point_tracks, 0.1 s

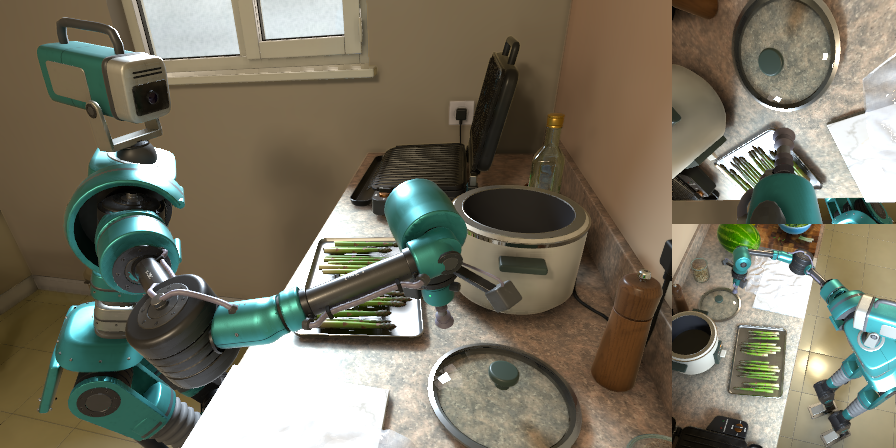R 146 131 565, 29 75 59, -50 65 -58, 40. Camera 519, -8 -89 -46
0: (429.4, 257.5, 0.494)
1: (450.9, 303.4, 0.582)
2: (435.5, 338.1, 0.548)

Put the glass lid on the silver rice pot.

0: (449.5, 270.5, 0.516)
1: (465.0, 321.9, 0.597)
2: (457.3, 355.2, 0.554)
